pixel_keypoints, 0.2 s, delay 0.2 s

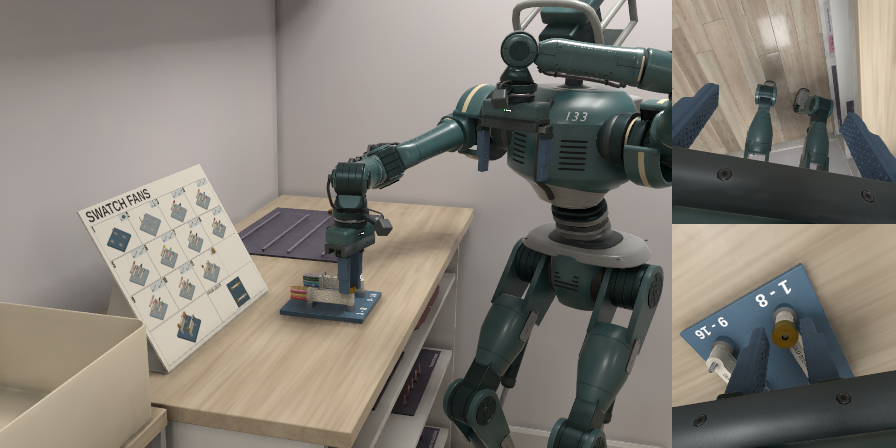R 27 117 1590, -1 96 26, -53 22 -82, 29. L 312 -97 1459, 0 96 26, -72 -19 67, 110. Base. Camera 1399, 0 -96 -26

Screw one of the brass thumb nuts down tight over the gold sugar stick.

R514500500513583502512595498 L678316500 B500500500
